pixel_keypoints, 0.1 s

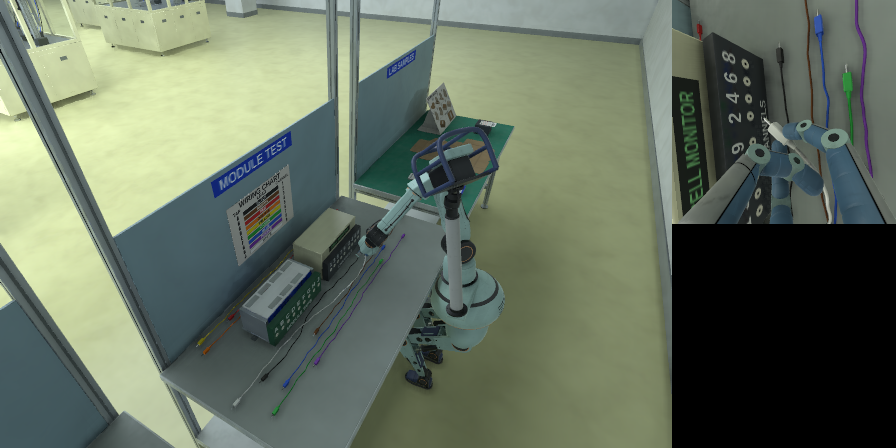R 130 128 1888, -17 32 93, 27 92 -27, 18, tips 0 28 100, 11 1 143, -11 0 143. Base. Camera 1350, -1 -79 -61

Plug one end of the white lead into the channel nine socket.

R533527500524536497526542500t500500500i484499491m517498491
